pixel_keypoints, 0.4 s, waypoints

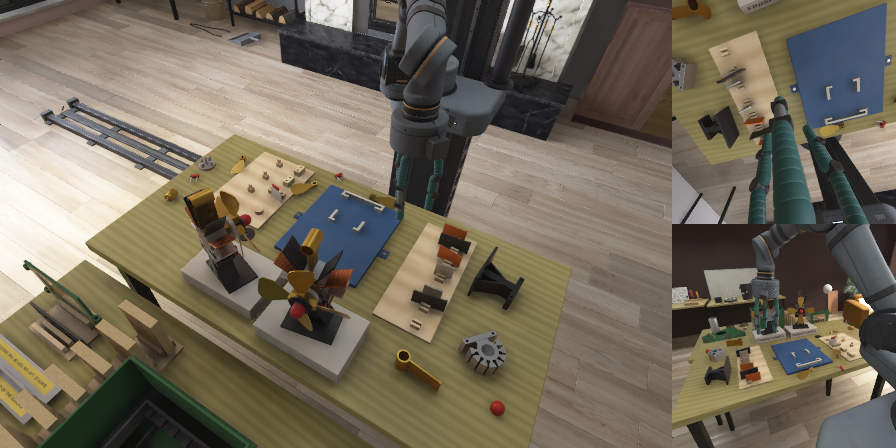R 153 -43 829, 2 76 65, -99 -5 9, 64. Base. Camera 745, 1 -69 -73

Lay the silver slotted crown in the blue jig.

R605456458630548411575525473
